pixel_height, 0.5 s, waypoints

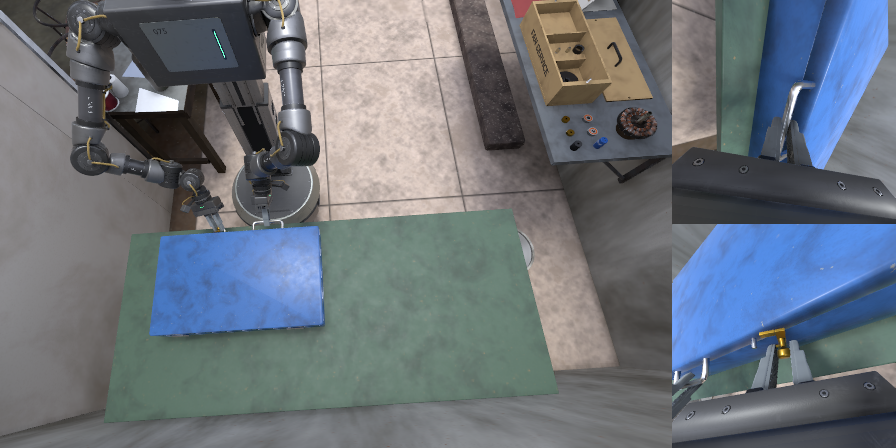R -492 1237 428, 30 68 -67, -93 37 -4, 18. L -300 1217 445, 3 69 -72, 4 -72 -69, 10. Base. Camera 1333, -3 94 34, 100 3 0

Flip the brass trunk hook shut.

R221227101500499512497 L266222112501501499497 B500500500
